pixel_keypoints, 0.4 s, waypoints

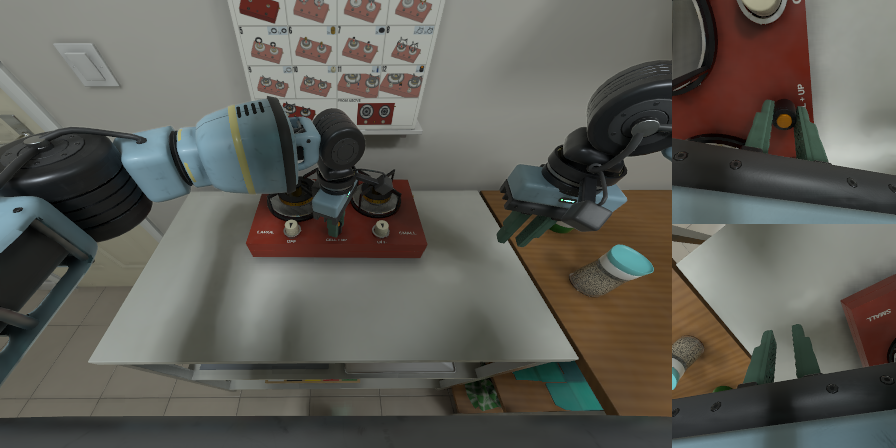R 299 21 384, 1 64 77, -96 -20 18, 19. L 1 5 508, 0 64 77, -39 70 -59, 23. Base. Head 0 50. Camera 482, 0 -64 -76

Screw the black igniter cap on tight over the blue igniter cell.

L500441502497507516501498489 B500500500 E500499
